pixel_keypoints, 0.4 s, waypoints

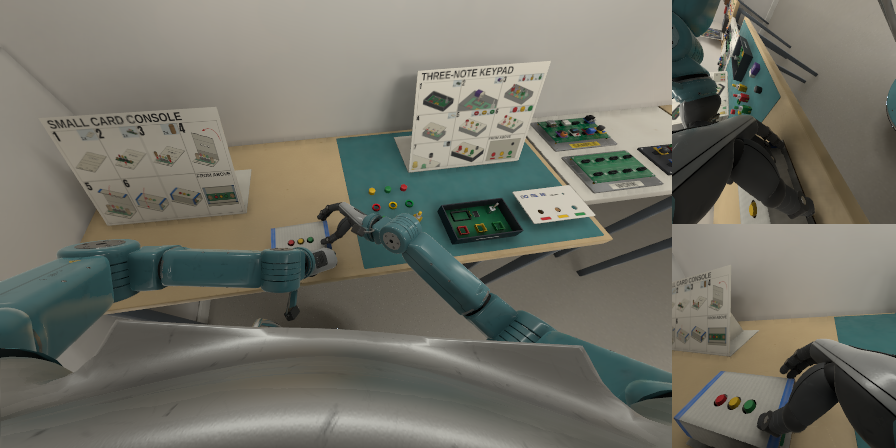R -33 12 616, -76 43 49, -12 -83 54, 63, tips 16 7 125, 21 85 125, 4 86 125. L -58 110 603, -32 24 92, -89 27 -38, 55, tips 15 1 125, 15 -94 126, 6 -44 75. Base. Camera 601, 0 -51 -86

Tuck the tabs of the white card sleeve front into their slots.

R522476502488522510486492496t499501499i500500500m500492498 L490552505463563504491547508t500500500i498498500m500500500 B500500500
